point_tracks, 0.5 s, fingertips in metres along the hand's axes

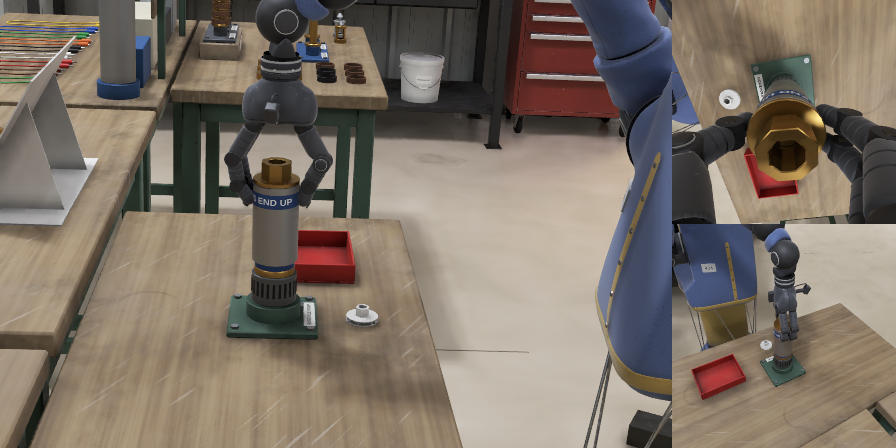R -89 -50 1703, -4 94 34, -98 -10 15, 60, tips 0 -41 176, 15 42 178, -15 41 178. Camera 750, 5 -94 -34
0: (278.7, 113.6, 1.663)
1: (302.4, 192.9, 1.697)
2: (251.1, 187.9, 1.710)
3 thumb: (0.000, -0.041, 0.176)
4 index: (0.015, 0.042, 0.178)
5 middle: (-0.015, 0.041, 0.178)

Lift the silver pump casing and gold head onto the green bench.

0: (279.6, 92.3, 1.652)
1: (298.7, 172.1, 1.688)
2: (256.3, 168.1, 1.698)
3 thumb: (0.000, -0.007, 0.165)
4 index: (0.015, 0.013, 0.171)
5 middle: (-0.015, 0.013, 0.171)
